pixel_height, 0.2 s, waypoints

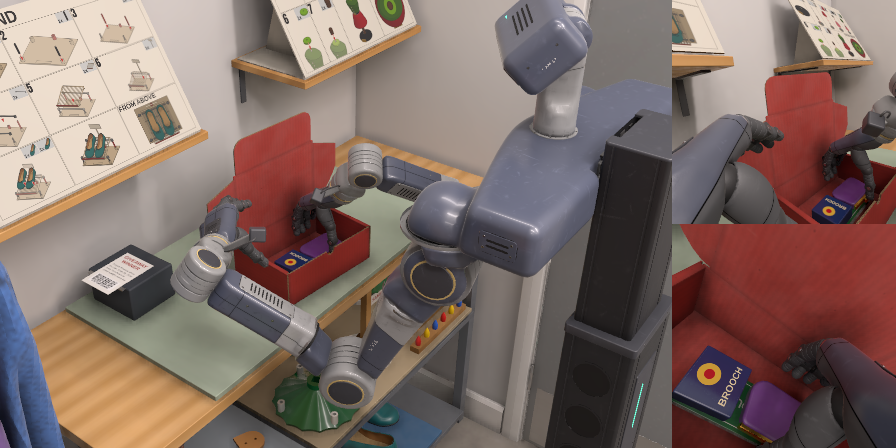R -46 969 1482, -3 100 -1, -73 -1 68, 83, tips 15 -2 124, 21 96 125, 4 96 125, -13 97 122, -28 97 106. L -152 833 1293, 43 64 63, 33 54 -78, 96, tips 15 12 123, 21 -106 124, 4 -107 125, -13 -107 121, -28 -104 102. Base. Camera 1033, 0 53 85, 100 0 0

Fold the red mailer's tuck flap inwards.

R314221104497500506501t500500500i500500500m500500500r500499500l500500500 L250231207502492484499t500500500i500500500m500500500r500500500l500500500 B500500500
